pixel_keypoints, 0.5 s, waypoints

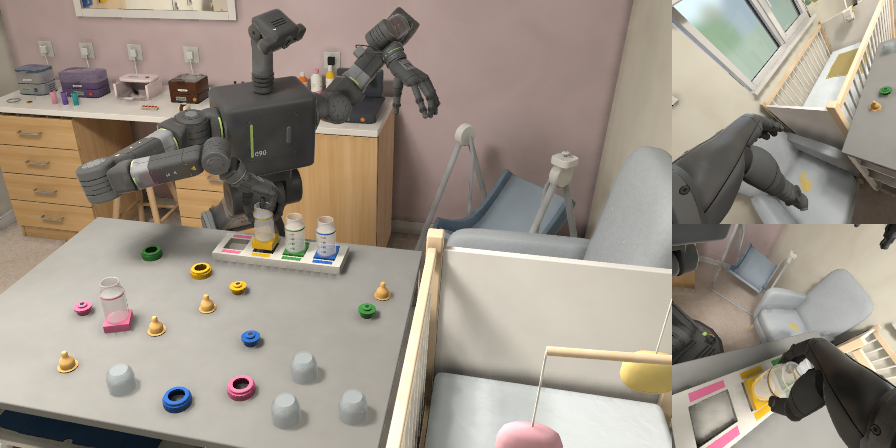R -191 -20 1580, 2 88 48, 91 -21 35, 43, tips 15 17 124, 24 76 125, 6 75 125, -10 42 56, -22 41 51. L 200 -298 1605, 12 93 34, -60 -20 77, 96, tips 15 12 123, 21 -106 124, 4 -106 125, -13 -107 122, -28 -104 102. Base. Camera 848, -2 -88 -47

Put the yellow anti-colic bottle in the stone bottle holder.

R423430502418495504435489501t502527493i498485497m501487496r500500500l501499501 L570263500 B500500500
